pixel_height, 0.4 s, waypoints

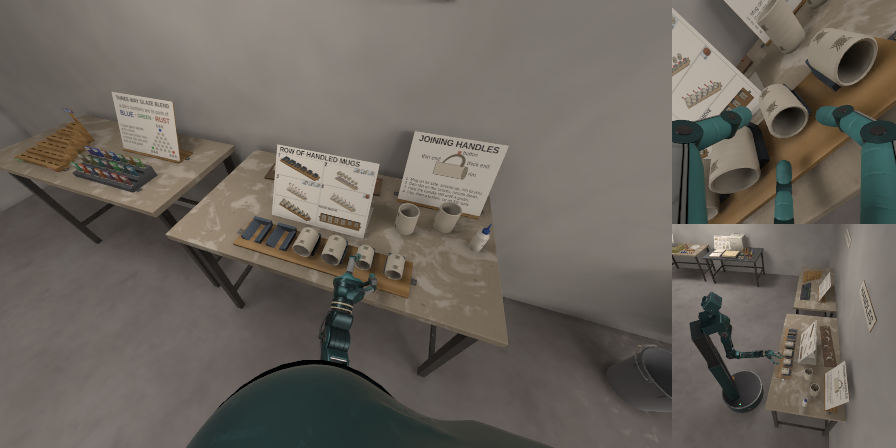R 77 689 415, 37 40 84, 10 88 -47, 75, tips 0 -46 152, 40 23 152, -40 23 153. Base. Head -16 48. Camera 766, 0 74 67, 100 0 0

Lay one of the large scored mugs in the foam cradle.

R369243134529525526534t500483500i515509500m485509500 B500500500 E501500
